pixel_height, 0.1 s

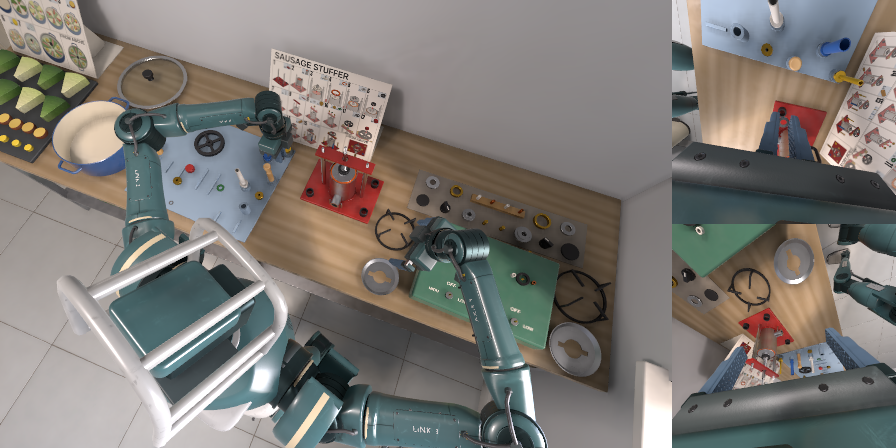R 189 755 241, -27 91 32, -61 10 -79, 110. L -152 849 542, 0 100 0, 37 1 93, 14. Base. Camera 1081, 2 93 36, 100 -2 0

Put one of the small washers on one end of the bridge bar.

R408242326500500500500 L296149247500500499486 B500500500
